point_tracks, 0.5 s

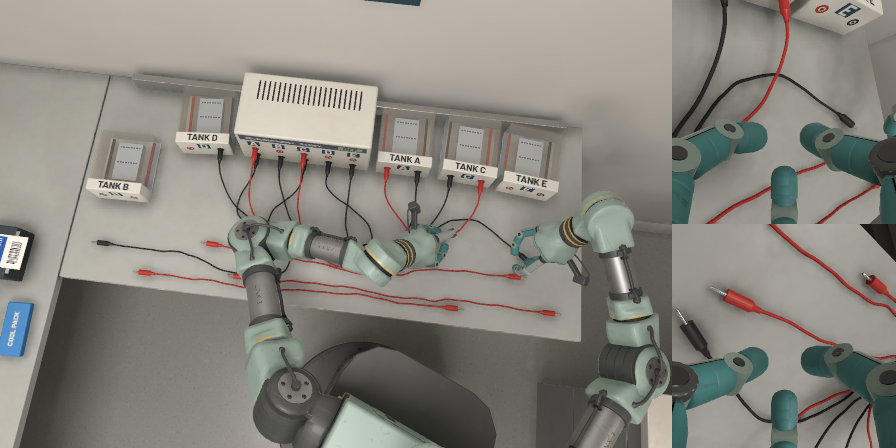R 415 80 1152, -35 40 85, -94 -20 -29, 25, tips 0 -20 147, 18 11 147, -18 11 147. L 243 32 1165, 68 -18 71, 62 -38 -69, 25, tips 0 20 147, 18 -10 147, -18 -10 147. Base. Camera 1242, 0 -25 -97
0: (559.1, 239.1, 1.051)
1: (528.9, 260.8, 1.159)
2: (512.1, 257.1, 1.146)
3: (0.000, -0.020, 0.147)
4: (0.018, 0.011, 0.147)
5: (-0.018, 0.011, 0.147)
10: (411.9, 248.7, 1.080)
11: (450.2, 233.4, 1.150)
12: (434.9, 240.7, 1.181)
13: (0.000, 0.020, 0.147)
14: (0.018, -0.010, 0.147)
15: (-0.018, -0.010, 0.147)
base: (0.000, 0.000, 0.000)

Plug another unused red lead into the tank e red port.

0: (558.5, 239.0, 1.050)
1: (528.4, 260.7, 1.158)
2: (511.6, 257.1, 1.145)
4: (0.019, 0.010, 0.147)
10: (411.2, 248.7, 1.080)
11: (449.7, 233.5, 1.149)
12: (434.3, 240.8, 1.181)
base: (0.031, -0.028, 0.045)
